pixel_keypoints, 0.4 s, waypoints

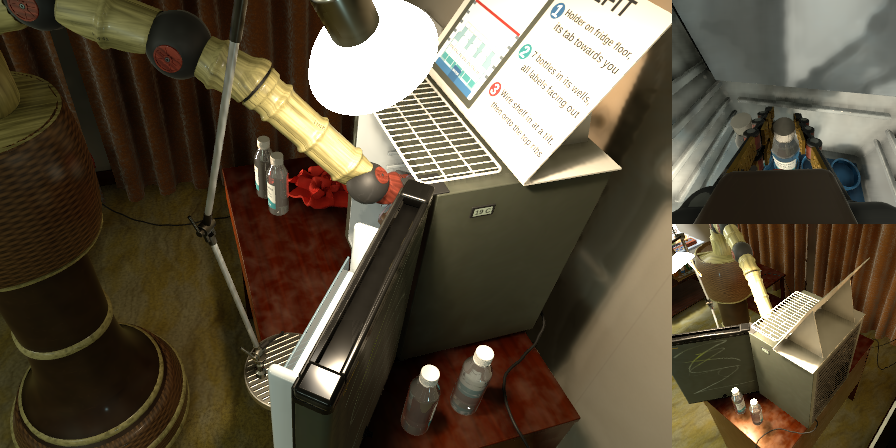R 267 -51 1209, 74 10 66, 48 62 -63, 31. Base. Camera 1780, 5 -72 -69

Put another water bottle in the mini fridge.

R582458504605456508624481499 B499500500
